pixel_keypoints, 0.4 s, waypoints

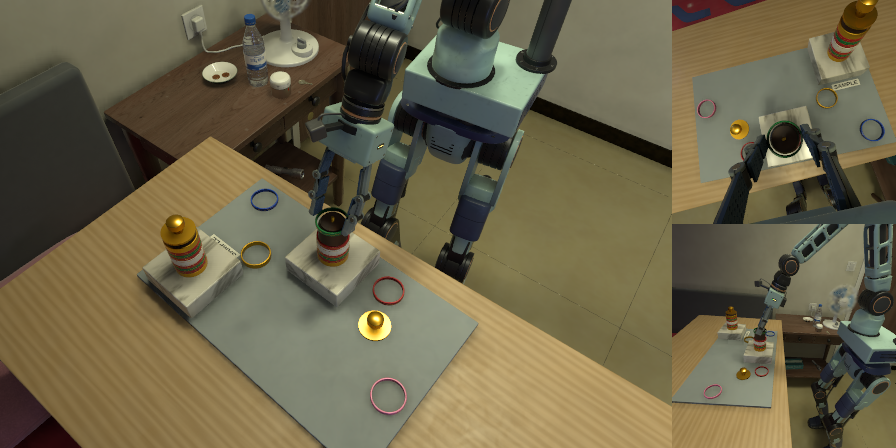R -4 -19 858, -22 80 56, -78 -49 39, 59. Base. Camera 830, 0 -63 -78

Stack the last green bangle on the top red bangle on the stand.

R513412532514516531481485528
